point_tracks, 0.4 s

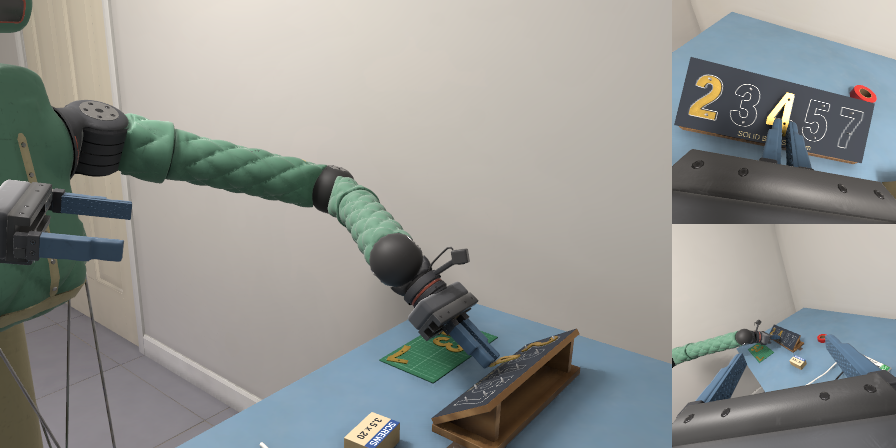R -234 4 662, 95 11 28, 23 35 -91, 110. L 230 201 946, 63 68 -38, -66 22 -72, 8. Camera 1349, -1 -96 -29
0: (-10.3, 214.8, 0.628)
1: (120.2, 207.4, 0.721)
2: (108.6, 250.7, 0.603)
10: (431.9, 297.9, 0.991)
11: (481.5, 358.7, 0.936)
12: (490.5, 352.0, 0.956)

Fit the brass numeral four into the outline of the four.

0: (-10.4, 215.0, 0.628)
1: (120.1, 207.4, 0.721)
2: (108.5, 250.7, 0.603)
10: (432.3, 299.5, 0.991)
11: (482.2, 360.1, 0.936)
12: (490.5, 354.0, 0.954)
